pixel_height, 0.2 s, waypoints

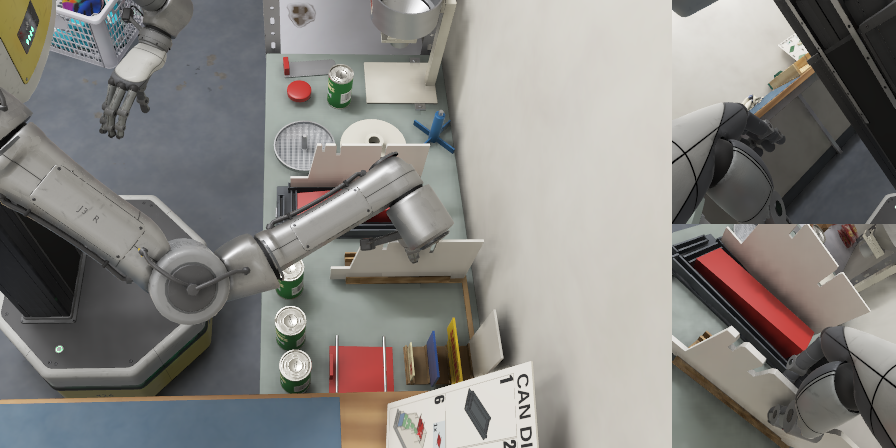R 193 1075 549, 22 95 -21, -3 22 97, 1, tips 17 41 134, 25 59 135, 7 58 135, -11 44 68. L -363 1099 848, -17 89 -42, 33 45 83, 104, tips 9 10 133, 25 -112 135, 7 -113 135, -11 -113 131. Base. Camera 1188, 4 87 49, 100 -5 0

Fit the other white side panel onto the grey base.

R412250114500500500499t501516495i498491498m499492497r500500498 L125116089500500500500m500500500r500500500 B500500500
